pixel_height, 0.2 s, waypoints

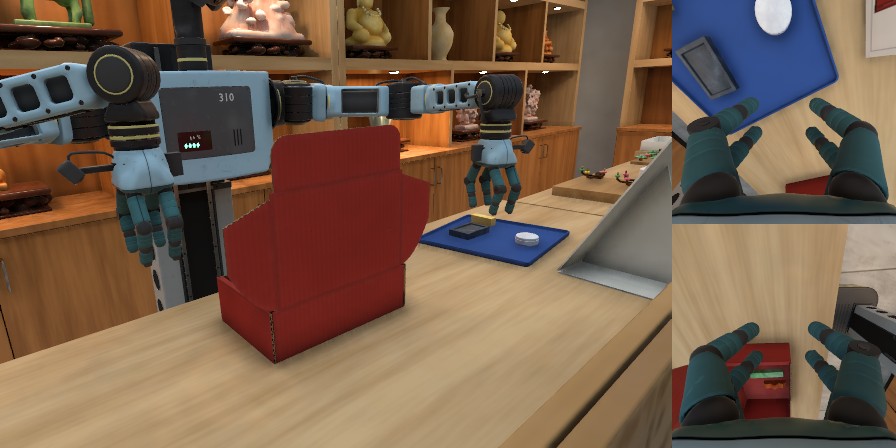R -257 191 576, 0 100 0, -60 0 80, 50, tips 18 -33 131, 19 33 131, -19 33 131, -19 -33 131. L 311 231 897, -1 100 0, 29 0 -96, 52, tips 19 34 131, 19 -34 131, -19 -34 131, -19 34 131. Base. Camera 342, -1 28 96, 100 4 0

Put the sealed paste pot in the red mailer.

R152245151500500500499i500500500m500500500r500500500 L515201105500461499499t500500500i500500500m500500500r500500500 B500500500
